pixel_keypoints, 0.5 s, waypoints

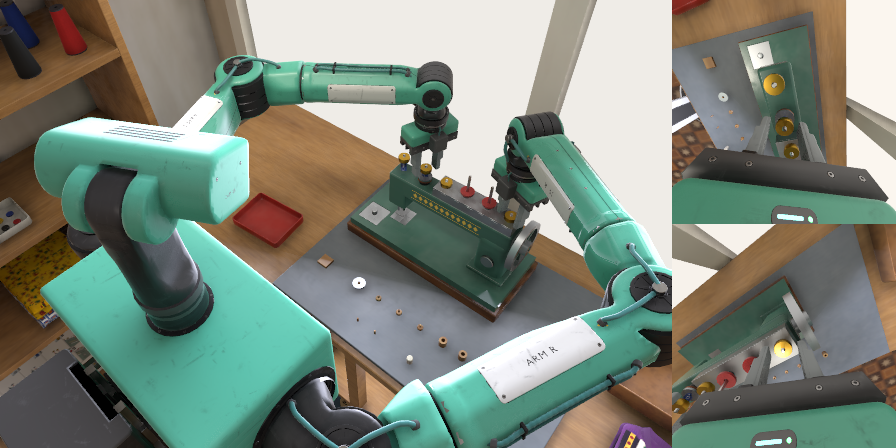R 353 -19 1051, 6 64 76, 45 67 -59, 40. L 198 -127 1145, 6 65 76, 90 -36 24, 40. Base. Camera 1068, -6 -64 -76

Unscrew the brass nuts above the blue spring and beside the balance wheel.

R685421500669478490676490510 L592348500593410496584415504 B500500500
